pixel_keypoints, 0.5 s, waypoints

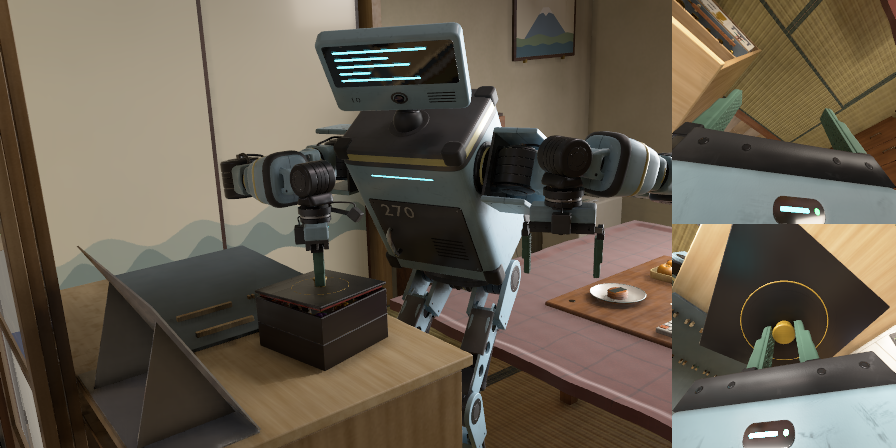R -33 112 1387, 7 97 21, 3 21 -98, 29. L 415 81 1230, 6 96 26, 92 4 -38, 110. Base. Camera 613, -6 -96 -26

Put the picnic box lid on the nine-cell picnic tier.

R479497502483575502483585506 L724470500760568499686561500 B499500500
